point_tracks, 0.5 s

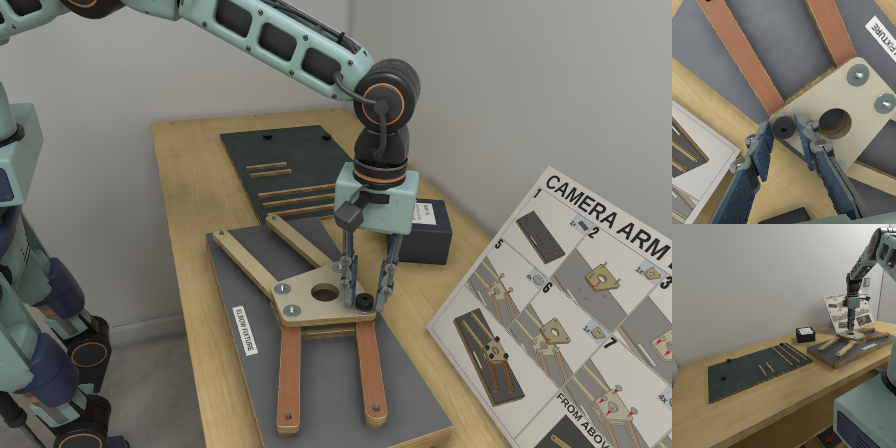R 42 95 682, -5 84 54, -98 -16 15, 30. Base. Camera 541, 5 -84 -53
0: (373.0, 218.6, 0.618)
1: (382.6, 294.5, 0.678)
2: (347.2, 288.1, 0.686)
base: (0.000, 0.000, 0.000)

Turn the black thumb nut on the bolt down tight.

0: (372.4, 219.1, 0.617)
1: (376.9, 291.6, 0.683)
2: (352.0, 292.1, 0.680)
